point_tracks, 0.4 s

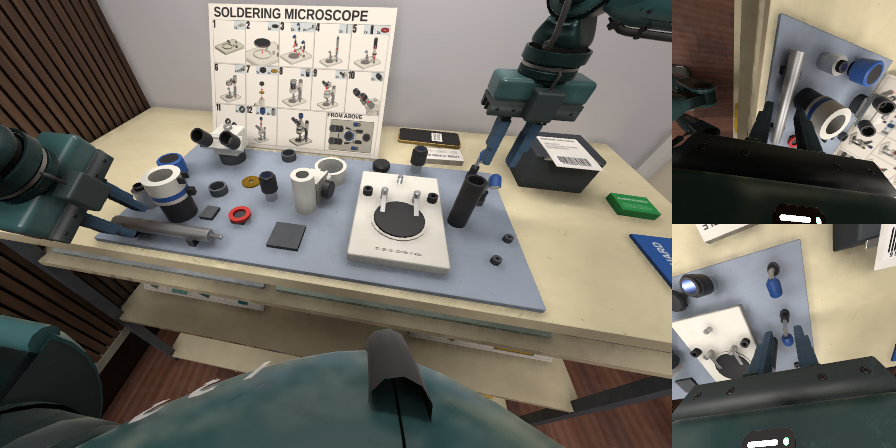R 269 -110 419, 0 69 72, 98 14 -13, 28. L -301 -8 372, 7 33 94, 17 -93 32, 30. Base. Head 10 46. Camera 1184, 0 -70 -72
0: (542.6, 74.4, 0.332)
1: (484.2, 154.5, 0.422)
2: (515.2, 157.5, 0.416)
10: (29.0, 175.5, 0.259)
11: (135.1, 201.8, 0.380)
12: (120.5, 233.6, 0.364)
base: (0.000, 0.000, 0.000)
head: (0.173, 0.802)

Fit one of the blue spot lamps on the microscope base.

0: (533.5, 94.5, 0.350)
1: (479.2, 167.4, 0.439)
2: (508.9, 170.4, 0.433)
10: (29.0, 175.5, 0.259)
11: (135.0, 201.8, 0.380)
12: (120.5, 233.6, 0.364)
head: (0.171, 0.801)
